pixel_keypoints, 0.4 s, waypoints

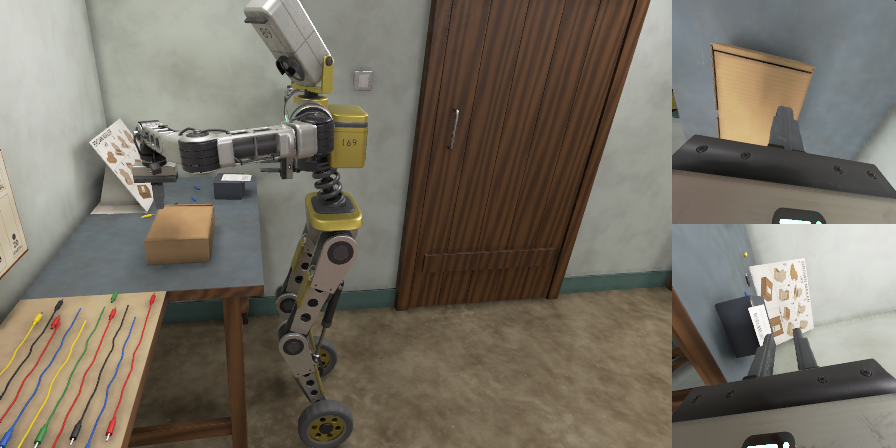R -299 -240 1774, -96 7 -27, 5 -91 -41, 26. L -508 -57 1247, -5 91 41, -98 3 -18, 0. Base. Camera 657, 5 -91 -41

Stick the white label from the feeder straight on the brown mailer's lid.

R451422506 L319409500319469499330469501 B500500500
